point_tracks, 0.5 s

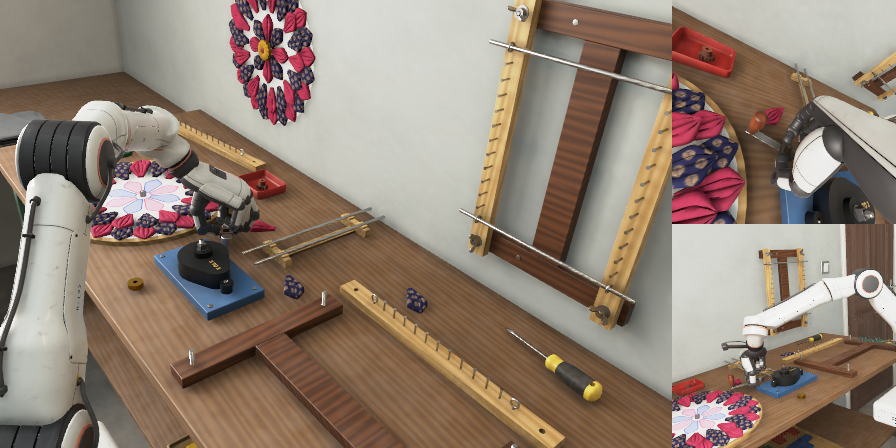R -243 26 1340, -6 86 50, 98 -5 20, 10, tips 24 44 154, 25 87 156, 9 63 90, -14 59 80, -31 59 73. Base. Camera 1524, 5 -86 -50
0: (224.1, 186.5, 1.280)
1: (219.1, 234.9, 1.337)
2: (232.7, 234.2, 1.343)
3: (0.024, 0.044, 0.154)
4: (0.025, 0.087, 0.156)
5: (0.009, 0.063, 0.090)
6: (-0.014, 0.059, 0.080)
7: (-0.031, 0.059, 0.073)
base: (0.000, 0.000, 0.000)

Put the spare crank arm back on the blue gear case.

0: (217.1, 172.3, 1.224)
1: (214.7, 223.8, 1.281)
2: (224.1, 222.6, 1.287)
3: (0.027, 0.067, 0.143)
4: (0.030, 0.064, 0.143)
5: (0.009, 0.064, 0.090)
6: (-0.015, 0.060, 0.080)
7: (-0.031, 0.060, 0.072)
